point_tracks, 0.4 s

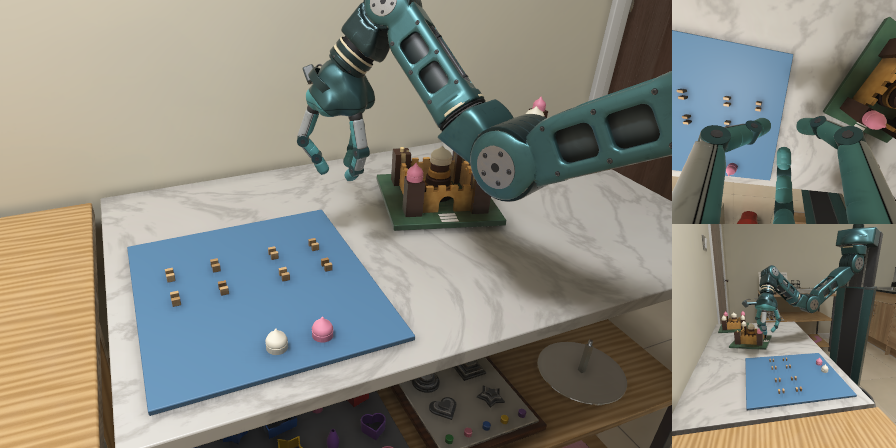R 8 -92 867, 1 85 53, 100 -2 1, 36, tips 0 -27 152, 23 13 152, -23 13 152. Base. Camera 514, 0 -85 -52
0: (339.7, 88.6, 0.804)
1: (321.9, 164.2, 0.867)
2: (358.1, 163.5, 0.868)
3: (0.000, -0.027, 0.152)
4: (0.023, 0.013, 0.152)
5: (-0.023, 0.013, 0.152)
base: (0.000, 0.000, 0.000)

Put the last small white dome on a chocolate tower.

0: (300.2, 115.3, 0.716)
1: (283.1, 199.6, 0.773)
2: (322.5, 195.0, 0.784)
3: (0.000, -0.026, 0.152)
